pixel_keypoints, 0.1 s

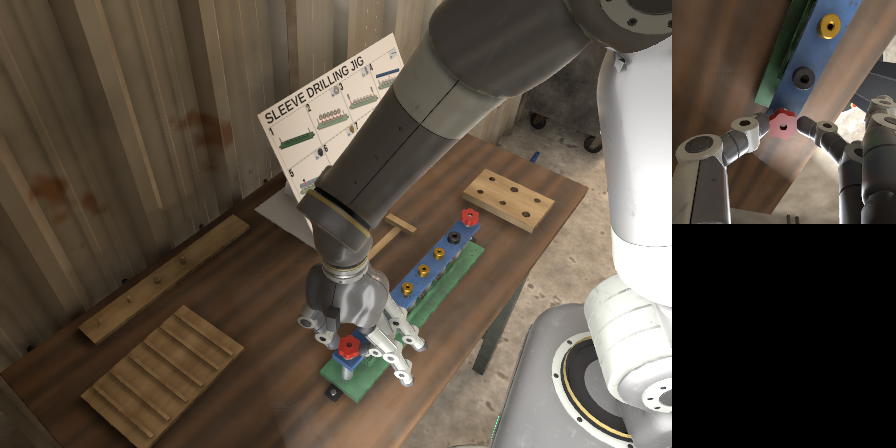R 21 180 809, 5 71 70, 95 18 -25, 28, tips 0 -28 175, 30 102 174, 0 24 177, -30 95 176. Base. Camera 816, 2 -70 -72

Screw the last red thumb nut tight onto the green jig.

R510602499502671496524679501t500506499i500503498m500492498r500500500 B500500500
